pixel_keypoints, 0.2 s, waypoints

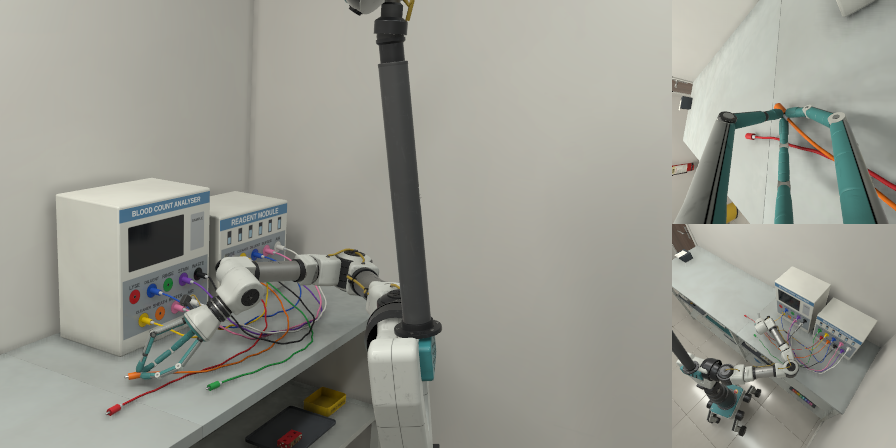R -437 333 1640, -76 63 -16, 52 74 43, 5, tips 0 -8 198, 9 4 199, -8 4 199. Base. Camera 1660, 6 -97 -23

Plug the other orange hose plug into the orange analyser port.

R351656499307704500312712498t500509497i487493495m512493495 B500500500
